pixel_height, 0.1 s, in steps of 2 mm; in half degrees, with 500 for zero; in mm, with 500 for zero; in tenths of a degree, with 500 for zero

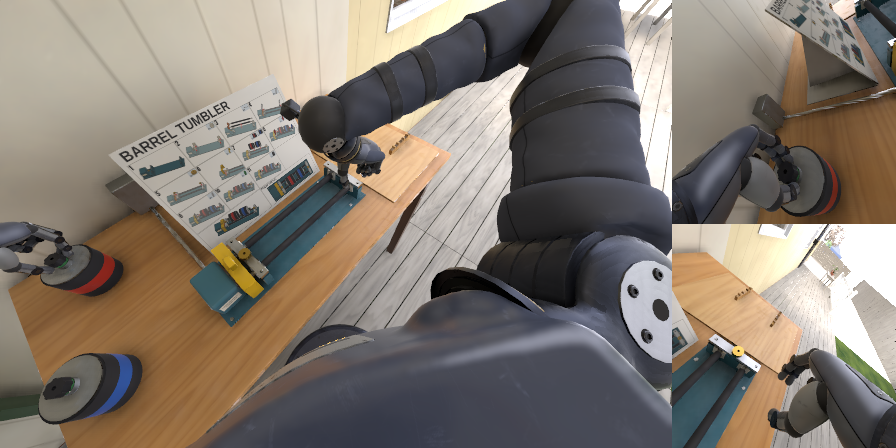R 43 391 368, 0 100 0, 67 0 74, 42, tips 15 18 124, 23 75 125, 6 75 125, -10 40 66, -22 39 60. L -605 450 191, 0 100 0, -18 0 -98, 25, tips 15 -21 125, 24 -61 125, 6 -61 125, -10 -40 66, -21 -39 60. Base. Camera 1407, 0 85 52, 100 0 0

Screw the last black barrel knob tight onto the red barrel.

R353176508500500500499t500500500i500501501m500500500r500500499l500500499 L055257478500500500482t503471491i498511495m499510495r500500497l500500497 B500500500
